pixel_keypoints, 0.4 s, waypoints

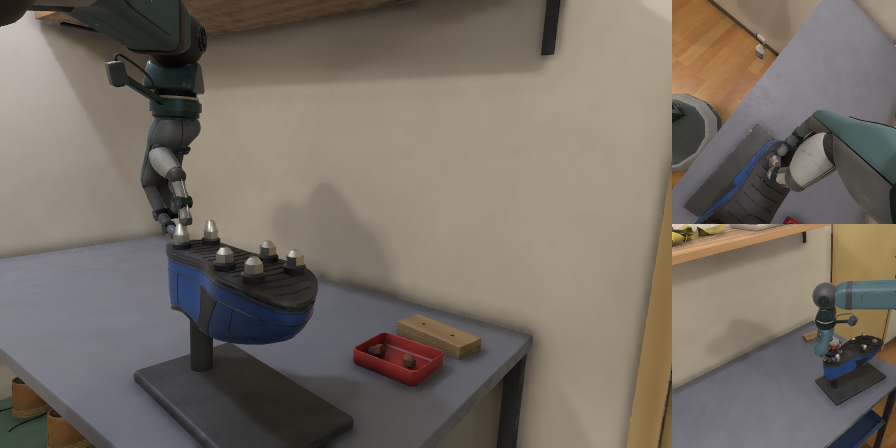R -203 -1 610, 38 88 -29, -57 47 68, 11, tips 14 29 124, 16 65 125, 7 44 64. Base. Camera 328, 4 -98 -17

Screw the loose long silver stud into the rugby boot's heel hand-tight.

R294383452350488503333508489t501499500i499501500m500499507 B500500500
